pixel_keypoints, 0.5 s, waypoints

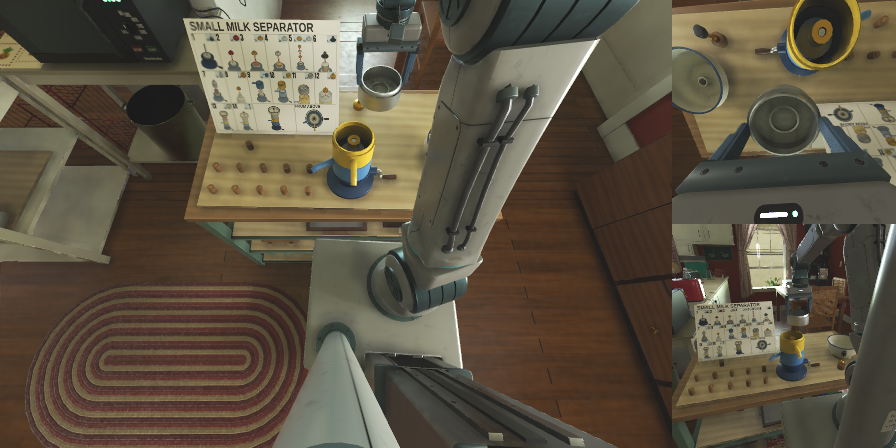R 111 -354 578, 1 36 93, -100 3 0, 100. Base. Head 3 69. Camera 678, 0 -36 -93

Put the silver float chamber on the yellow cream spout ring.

R530234379548316409499325398 B500500500
